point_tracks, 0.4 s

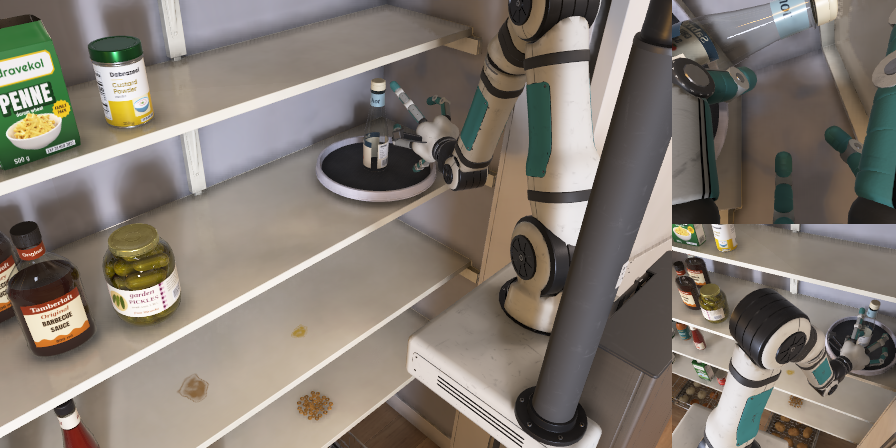R 188 -238 1363, -26 -54 80, 92 -39 3, 81, tips 0 -49 146, 110 -35 132, 29 39 146, -29 39 146, -113 -36 129. Camera 1081, 0 -82 -57
0: (437.9, 141.7, 1.267)
1: (396.8, 127.7, 1.361)
2: (437.2, 110.6, 1.365)
3: (0.000, -0.049, 0.146)
4: (0.110, -0.035, 0.132)
5: (0.029, 0.039, 0.146)
6: (-0.029, 0.039, 0.146)
7: (-0.113, -0.036, 0.129)

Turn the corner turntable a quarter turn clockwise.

0: (438.0, 146.8, 1.304)
1: (399.3, 132.1, 1.400)
2: (439.3, 115.8, 1.401)
3: (0.000, -0.050, 0.146)
4: (0.114, -0.037, 0.128)
7: (-0.112, -0.036, 0.129)
